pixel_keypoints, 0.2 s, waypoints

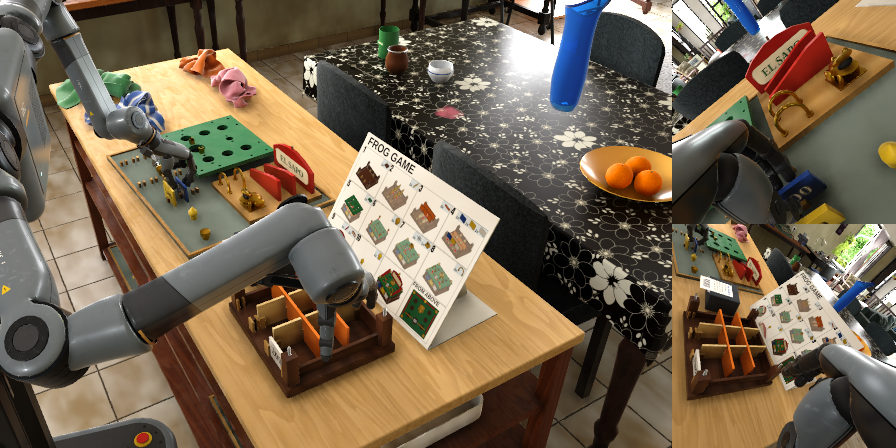R 4 150 1001, -1 81 58, 29 -55 78, 96, tips 17 -13 122, 29 106 123, 6 107 125, -18 107 121. L -410 -110 1761, -2 82 57, -82 31 -48, 17, tips 17 -30 124, 25 -64 125, 6 -64 125, -13 -41 66. Base. Camera 983, -1 -82 -58

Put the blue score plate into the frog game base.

R502554499t500500500i500500500m500500500r500500500 L339375500337439498352432501t500500500i501500500m500500500r500500499 B500500500
